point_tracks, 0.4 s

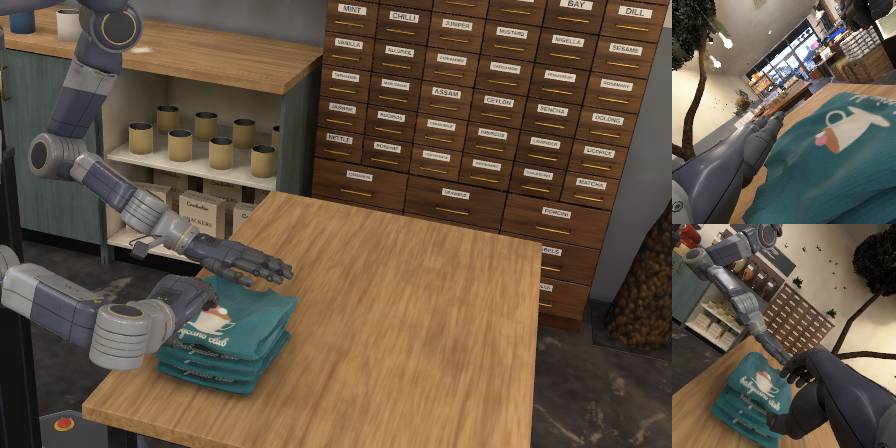R -238 150 1203, 6 52 85, 26 -83 49, 52, tips 14 14 125, 21 81 125, 4 80 126, -13 81 122, -28 82 110. L -174 138 1428, 37 88 30, -89 25 38, 30, tips 55 -104 74, 27 -144 97, 4 -153 101, -18 -145 97, -39 -121 88. Base. Camera 1642, 9 -89 -44
0: (160.3, 285.2, 1.100)
1: (171.5, 341.6, 1.185)
2: (188.3, 299.9, 1.220)
3: (0.014, 0.014, 0.125)
4: (0.021, 0.081, 0.125)
5: (0.004, 0.080, 0.126)
6: (-0.013, 0.081, 0.122)
7: (-0.028, 0.082, 0.110)
10: (212.0, 241.2, 1.392)
11: (227.9, 301.4, 1.438)
12: (251.0, 295.7, 1.419)
13: (0.055, -0.104, 0.074)
14: (0.027, -0.144, 0.097)
15: (0.004, -0.153, 0.101)
16: (-0.018, -0.145, 0.097)
17: (-0.039, -0.121, 0.088)
base: (0.000, 0.000, 0.000)

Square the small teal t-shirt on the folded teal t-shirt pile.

0: (155.5, 282.2, 1.097)
1: (164.2, 345.6, 1.175)
2: (188.2, 294.5, 1.220)
3: (0.015, 0.005, 0.125)
4: (0.021, 0.090, 0.125)
5: (0.004, 0.089, 0.126)
6: (-0.013, 0.090, 0.122)
7: (-0.027, 0.089, 0.110)
10: (210.9, 242.0, 1.387)
11: (226.8, 302.5, 1.433)
12: (250.0, 296.8, 1.414)
15: (0.004, -0.154, 0.102)
17: (-0.040, -0.123, 0.085)
